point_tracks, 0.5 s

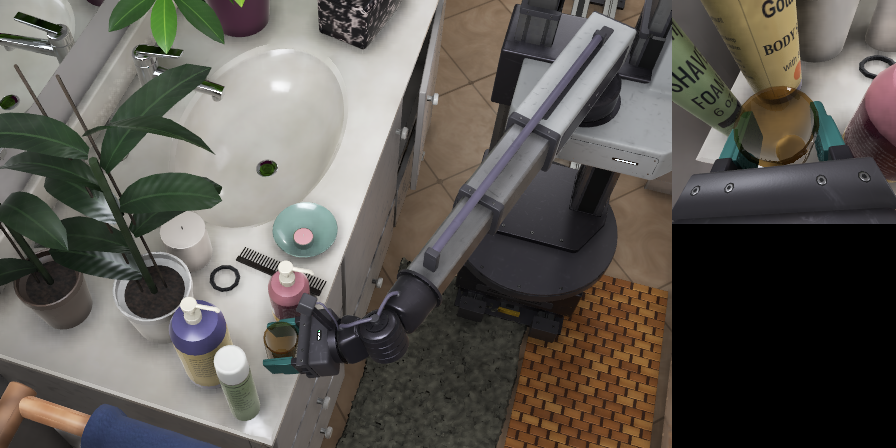R -97 201 1299, -93 15 33, 6 -84 54, 53. Base. Camera 1257, -2 -54 -84
0: (344.4, 339.2, 1.259)
1: (273.1, 367.8, 1.279)
2: (277.5, 326.1, 1.319)
base: (0.000, 0.000, 0.000)

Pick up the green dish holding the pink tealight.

0: (344.4, 339.3, 1.259)
1: (272.7, 371.6, 1.276)
2: (277.9, 322.5, 1.322)
